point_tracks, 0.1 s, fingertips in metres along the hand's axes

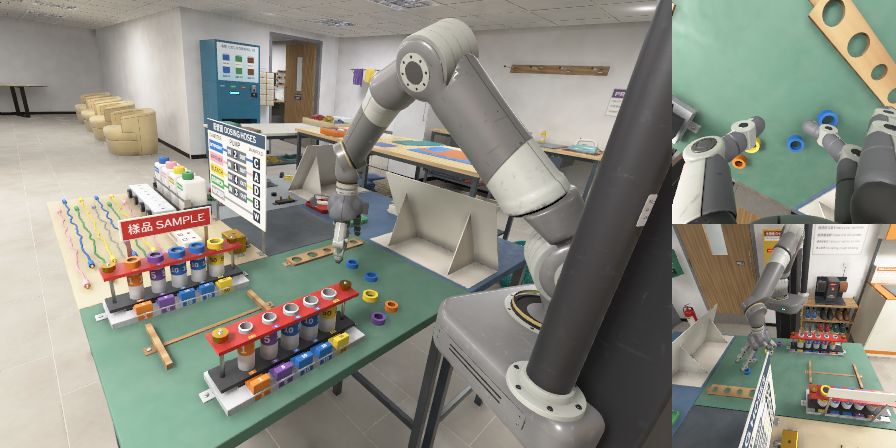R 16 76 1027, -8 93 36, 19 -34 92, 51, tips 0 -38 176, 30 119 162, 0 36 178, -30 124 157. Base. Camera 1347, 8 -93 -37
0: (343.9, 210.1, 0.984)
1: (338.2, 253.9, 0.994)
2: (342.4, 244.0, 1.060)
3 thumb: (0.000, -0.038, 0.176)
4 index: (0.030, 0.119, 0.162)
5 middle: (0.000, 0.036, 0.178)
6 ring: (-0.030, 0.124, 0.157)
base: (0.000, 0.000, 0.000)

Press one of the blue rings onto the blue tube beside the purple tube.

0: (351.6, 209.3, 1.031)
1: (345.0, 250.8, 1.043)
2: (350.4, 241.6, 1.107)
3 thumb: (0.000, -0.038, 0.175)
4 index: (0.030, 0.124, 0.157)
6 ring: (-0.030, 0.124, 0.158)
